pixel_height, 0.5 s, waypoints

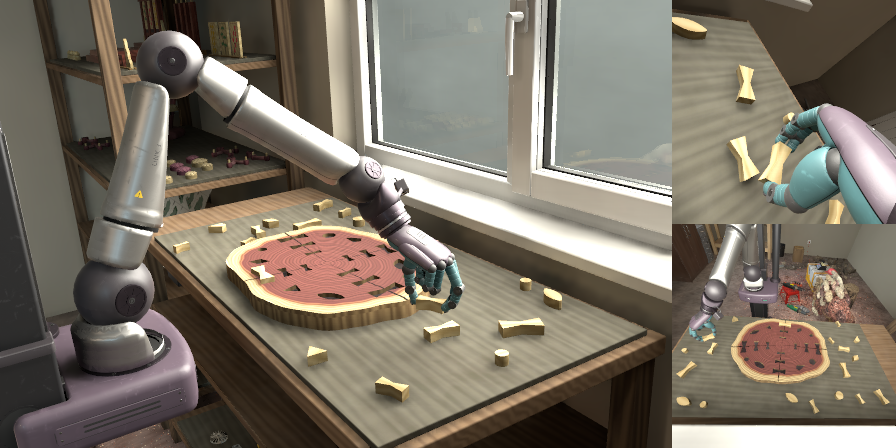R 131 487 1031, 0 100 0, 88 0 -47, 43, tips 15 17 124, 24 74 125, 6 74 125, -10 43 56, -22 42 51. Base. Camera 582, -2 31 95, 100 6 0

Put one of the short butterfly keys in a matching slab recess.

R389267095500429500485t502523495i499487497m500489497r500500500l501499501 B500500500
